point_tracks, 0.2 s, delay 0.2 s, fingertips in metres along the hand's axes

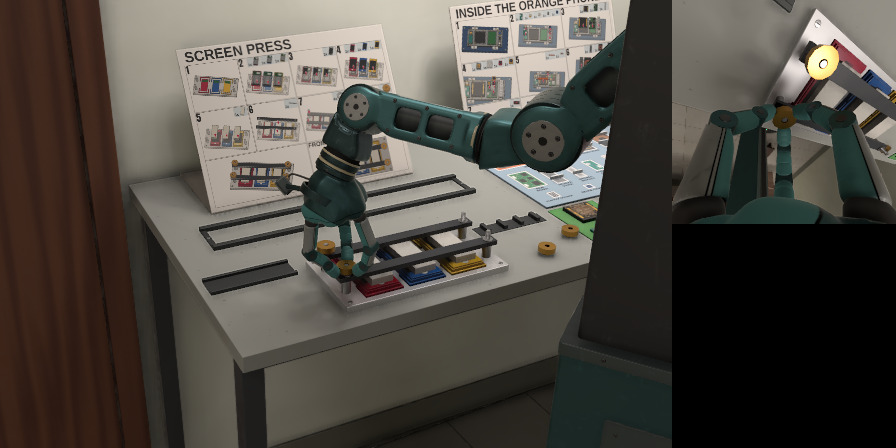R 15 60 1340, 16 84 52, 89 -35 29, 23, tips 0 -20 152, 18 10 151, -17 10 152. Base. Camera 1596, 1 -89 -46
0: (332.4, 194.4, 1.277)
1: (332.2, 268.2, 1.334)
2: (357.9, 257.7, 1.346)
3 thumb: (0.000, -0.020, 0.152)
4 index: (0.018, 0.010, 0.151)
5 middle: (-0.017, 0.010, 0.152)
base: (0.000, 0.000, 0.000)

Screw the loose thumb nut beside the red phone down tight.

0: (330.9, 188.7, 1.290)
1: (335.8, 261.6, 1.345)
2: (354.4, 260.8, 1.336)
3 thumb: (0.000, -0.009, 0.147)
4 index: (0.007, 0.003, 0.146)
5 middle: (-0.003, 0.002, 0.144)
